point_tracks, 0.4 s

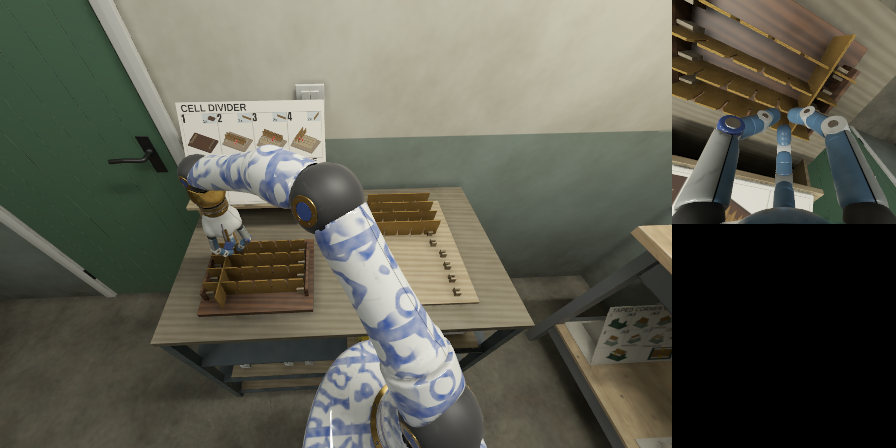R -276 62 726, -1 65 76, -100 -5 2, 12, tips 0 -14 147, 12 7 147, -12 7 146. Base. Head -3 49. Camera 741, 0 -66 -75
0: (218.8, 216.2, 0.635)
1: (238.6, 246.1, 0.726)
2: (226.9, 245.6, 0.726)
3: (0.000, -0.014, 0.147)
4: (0.012, 0.007, 0.147)
5: (-0.012, 0.007, 0.146)
base: (0.000, 0.000, 0.000)
head: (-0.051, 0.850)

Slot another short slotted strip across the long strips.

0: (263.9, 211.5, 0.639)
1: (277.8, 243.5, 0.726)
2: (267.2, 240.3, 0.733)
3: (0.000, -0.015, 0.147)
5: (-0.013, 0.007, 0.147)
